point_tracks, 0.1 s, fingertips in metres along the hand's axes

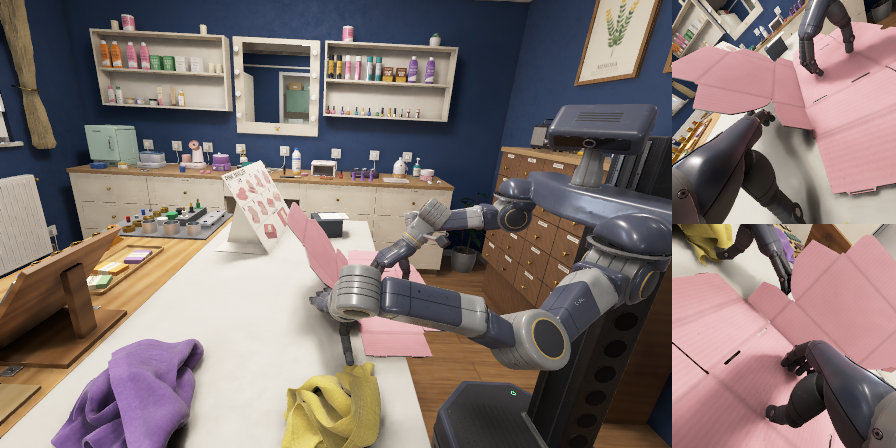R 146 177 859, -4 95 31, -98 3 -21, 62, tips 15 8 124, 21 86 125, 4 86 126, -12 86 122, -28 89 109. L 5 235 672, -8 89 45, 25 45 -86, 96, tips 15 37 106, 21 -130 107, 4 -131 108, -13 -131 105, -31 -124 85. Base. Camera 1251, 5 -95 -32
0: (392.6, 246.9, 0.821)
1: (402.2, 286.3, 0.868)
2: (374.0, 288.4, 0.850)
3 thumb: (0.015, 0.008, 0.124)
4 index: (0.021, 0.086, 0.125)
5 middle: (0.004, 0.086, 0.126)
6 ring: (-0.012, 0.086, 0.122)
7 little: (-0.028, 0.089, 0.109)
10: (342.3, 287.9, 0.619)
11: (344.6, 354.4, 0.622)
12: (330.8, 313.6, 0.722)
13 thumb: (0.015, 0.037, 0.106)
14 index: (0.021, -0.130, 0.107)
15 middle: (0.004, -0.131, 0.108)
16 ring: (-0.013, -0.131, 0.105)
17 little: (-0.031, -0.124, 0.085)
base: (0.000, 0.000, 0.000)

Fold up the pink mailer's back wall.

0: (391.8, 245.7, 0.825)
1: (405.3, 284.3, 0.875)
2: (370.0, 287.6, 0.852)
3 thumb: (0.015, -0.003, 0.125)
4 index: (0.021, 0.097, 0.126)
5 middle: (0.004, 0.097, 0.125)
6 ring: (-0.012, 0.096, 0.122)
7 little: (-0.028, 0.098, 0.106)
10: (342.2, 288.9, 0.620)
11: (345.2, 356.3, 0.619)
12: (330.8, 316.4, 0.720)
13 thumb: (0.015, 0.036, 0.106)
15 middle: (0.004, -0.130, 0.108)
17 little: (-0.030, -0.124, 0.084)
